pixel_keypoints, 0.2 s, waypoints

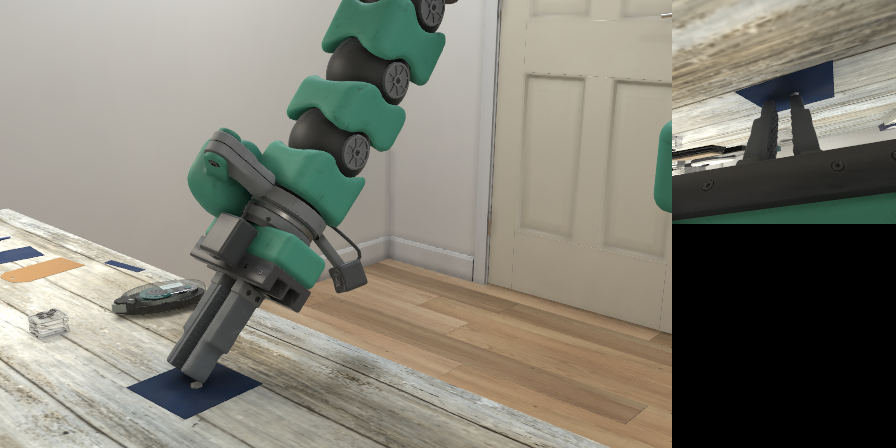R -115 109 644, -51 83 -23, 63 19 -75, 14. Camera 292, 0 -96 -26

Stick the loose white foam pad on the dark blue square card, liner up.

R435499496344673498368695493
